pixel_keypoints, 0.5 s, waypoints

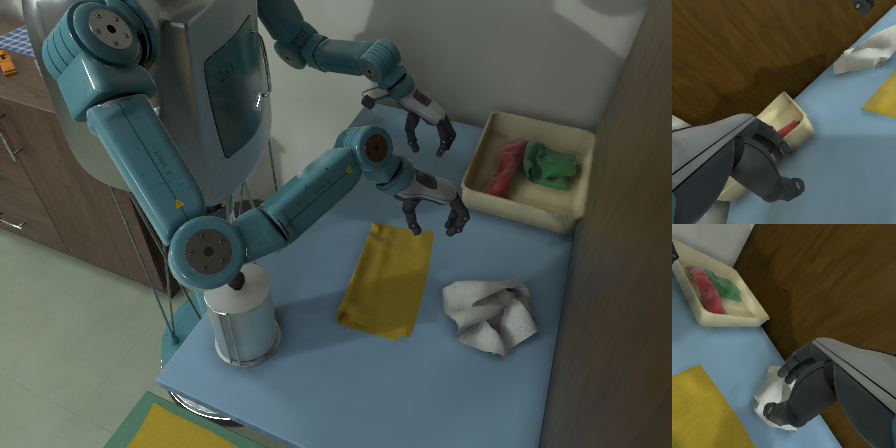R 171 5 912, 14 71 69, 99 -9 -10, 41, tips 15 19 124, 21 75 125, 4 75 125. L 207 -170 1164, 13 75 65, -92 -16 37, 40, tips 15 -19 124, 21 -74 125, 4 -74 125. Base. Camera 1582, 0 -72 -70

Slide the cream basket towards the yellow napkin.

R595424500576505500614500500t500500500i500500500m500500500 L628307497614378496637382497t500498500i500502500m500501500 B500500500
